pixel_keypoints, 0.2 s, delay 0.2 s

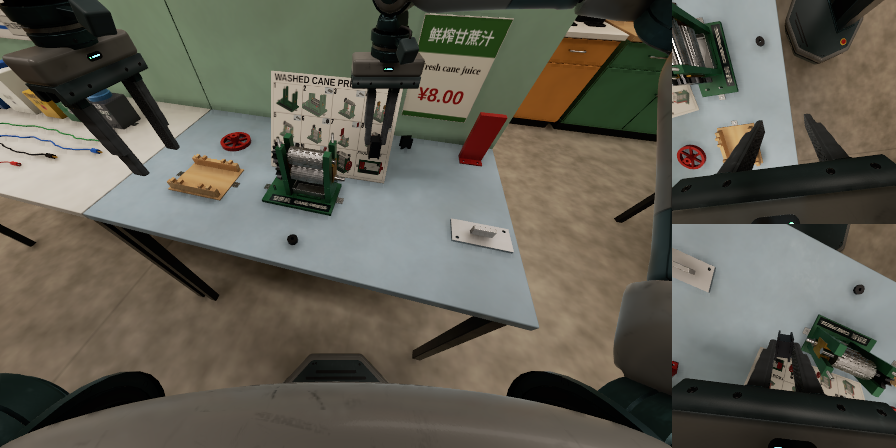R 95 -208 542, 0 61 79, -100 0 0, 27. L -331 -127 410, 0 61 79, -26 77 -59, 69. Base. Head 0 52. Camera 1379, 0 -61 -80

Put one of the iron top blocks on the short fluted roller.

R502227416510328428494325437 L265287499 B500500500
